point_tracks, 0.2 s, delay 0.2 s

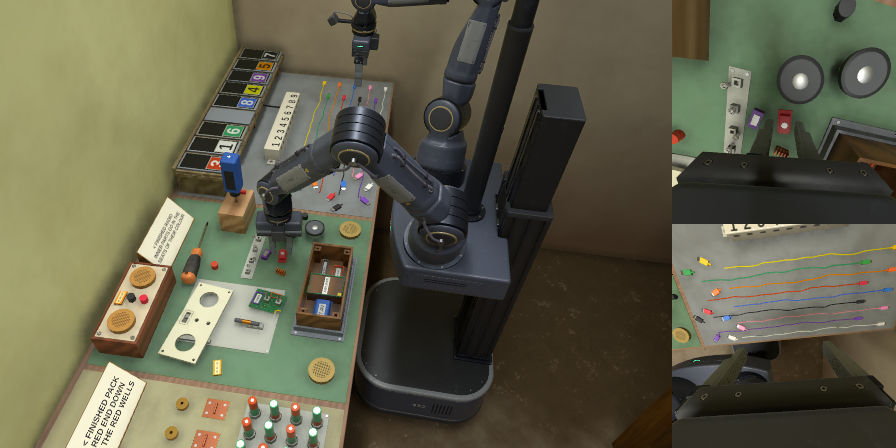R 74 -447 1532, -1 69 72, 17 -71 68, 110. L -142 66 1368, -1 69 72, 100 1 1, 30. Base. Camera 1890, 2 -69 -72
0: (362.3, 31.1, 1.445)
1: (357.0, 82.0, 1.487)
2: (363.0, 59.2, 1.576)
10: (277.8, 216.0, 1.282)
11: (290.3, 248.2, 1.368)
12: (271.2, 248.0, 1.368)
base: (0.000, 0.000, 0.000)

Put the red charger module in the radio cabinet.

0: (362.4, 31.0, 1.445)
1: (357.2, 81.9, 1.487)
2: (363.1, 59.2, 1.576)
10: (278.2, 218.7, 1.288)
11: (290.6, 250.6, 1.375)
12: (271.5, 250.4, 1.375)
